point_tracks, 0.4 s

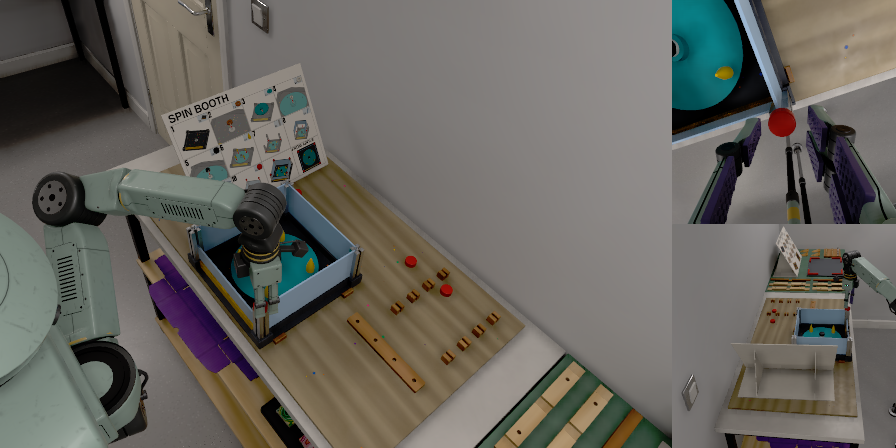R -144 143 991, -9 67 74, 35 72 -60, 44. Base. Camera 1023, 9 -67 -74
0: (260.4, 258.3, 0.902)
1: (257.1, 283.1, 1.010)
2: (265.8, 309.4, 0.972)
base: (0.000, 0.000, 0.000)

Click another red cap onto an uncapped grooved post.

0: (287.7, 258.9, 0.898)
1: (281.4, 283.7, 1.006)
2: (291.1, 310.2, 0.968)
